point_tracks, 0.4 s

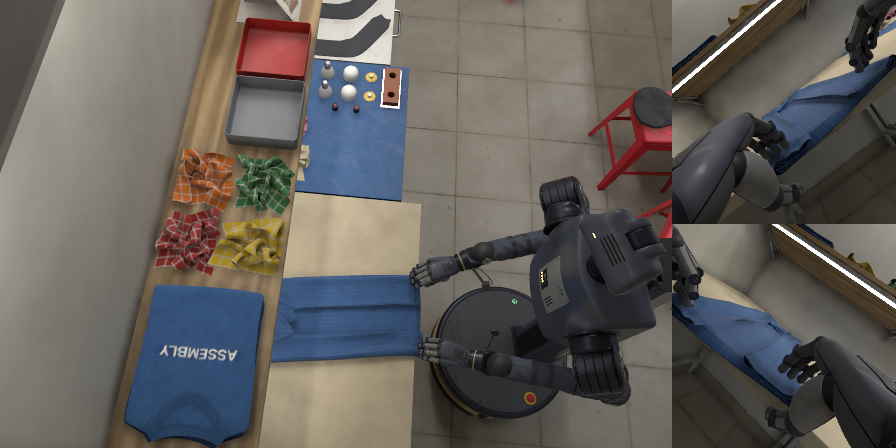R 279 199 1840, -57 48 67, -76 -1 -65, 46, tips 15 16 124, 21 77 125, 4 77 125, -13 78 122, -27 80 110. L 293 388 1773, -57 16 80, 77 45 46, 46, tips 15 -16 125, 21 -77 126, 4 -77 125, -13 -78 121, -28 -80 110. Base. Camera 1784, 1 -39 -92
0: (446.3, 268.3, 1.760)
1: (427.2, 283.4, 1.861)
2: (413.8, 284.6, 1.819)
3: (0.015, 0.016, 0.124)
4: (0.021, 0.077, 0.125)
5: (0.004, 0.077, 0.125)
6: (-0.013, 0.078, 0.122)
7: (-0.027, 0.080, 0.110)
10: (457.0, 347.1, 1.677)
11: (435.7, 350.2, 1.788)
12: (421.1, 342.9, 1.758)
13: (0.015, -0.016, 0.125)
14: (0.021, -0.077, 0.126)
15: (0.004, -0.077, 0.125)
16: (-0.013, -0.078, 0.121)
17: (-0.028, -0.080, 0.110)
base: (0.000, 0.000, 0.000)

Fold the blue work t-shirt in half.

0: (445.6, 268.6, 1.763)
1: (426.5, 283.7, 1.864)
2: (413.1, 284.9, 1.822)
10: (451.7, 346.5, 1.679)
11: (430.7, 349.6, 1.790)
12: (416.1, 342.3, 1.760)
14: (0.021, -0.078, 0.126)
15: (0.004, -0.078, 0.125)
